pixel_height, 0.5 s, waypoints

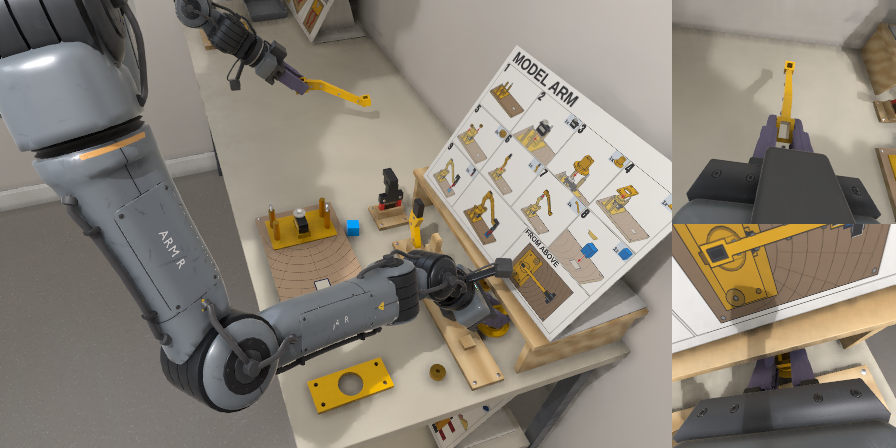R 285 756 523, 69 71 16, 22 0 -98, 21. L -81 646 1105, 73 67 13, 18 0 -98, 22. Base. Camera 793, 0 71 70, 100 -1 0

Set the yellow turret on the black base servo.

R468292103497487504479 L300084147500500500478 B500500500
